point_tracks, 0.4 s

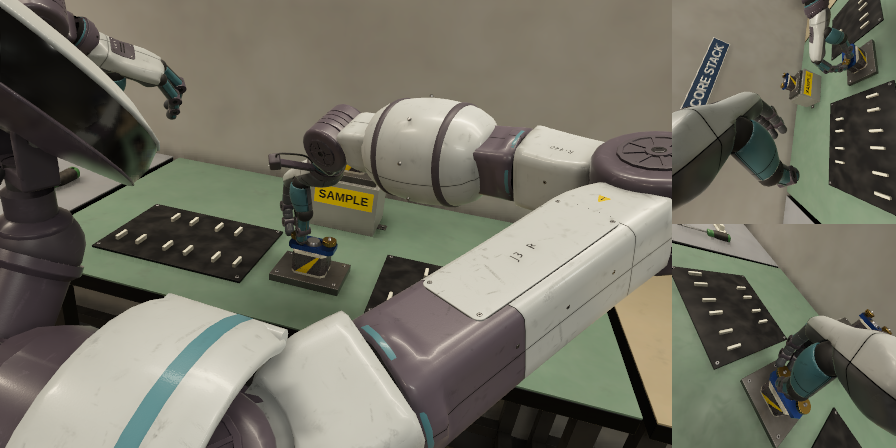R -73 13 993, -9 89 44, -30 -44 84, 16, tips 19 40 152, 34 75 154, 9 78 154. L -356 -211 960, -16 48 86, -93 21 -29, 68, tips 22 -14 154, 30 -102 155, 6 -102 155. Base. Camera 1412, 9 -89 -44
0: (301.0, 171.7, 0.941)
1: (299.3, 234.0, 0.978)
2: (294.9, 225.6, 1.009)
3: (0.019, 0.040, 0.152)
4: (0.034, 0.075, 0.154)
5: (0.009, 0.078, 0.154)
10: (133.4, 62.4, 0.856)
11: (120.1, 113.8, 0.947)
12: (168.8, 106.9, 0.972)
13: (0.022, -0.014, 0.154)
14: (0.030, -0.102, 0.155)
15: (0.006, -0.102, 0.155)
base: (0.000, 0.000, 0.000)

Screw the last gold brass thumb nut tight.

0: (300.7, 170.8, 0.942)
1: (295.5, 231.2, 0.985)
2: (298.5, 226.7, 1.003)
3: (0.025, 0.065, 0.144)
4: (0.032, 0.065, 0.150)
5: (0.008, 0.065, 0.149)
10: (133.1, 62.3, 0.856)
11: (119.8, 113.8, 0.947)
12: (168.7, 106.8, 0.973)
15: (0.006, -0.103, 0.155)
